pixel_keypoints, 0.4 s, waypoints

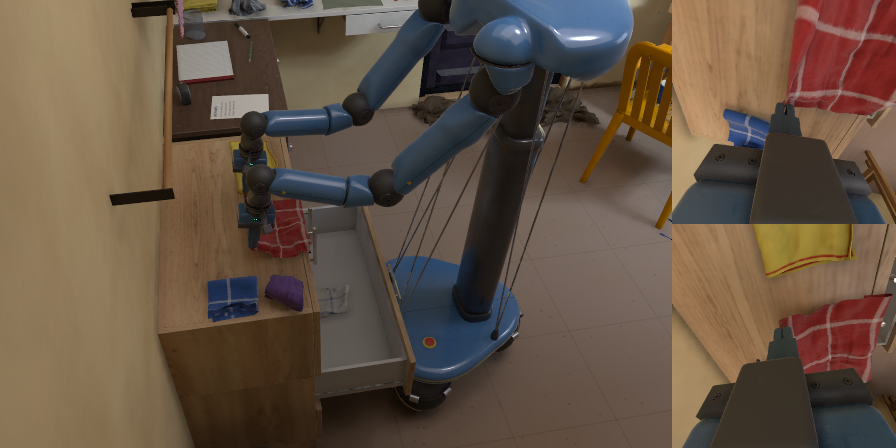R -265 -110 1856, -18 72 67, 97 1 25, 1. L -228 48 1712, -18 72 67, 97 0 25, 2. Base. Camera 2124, 1 -71 -71

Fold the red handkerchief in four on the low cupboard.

R409399502401446501411447503 L416481502414529502410529503 B500500500
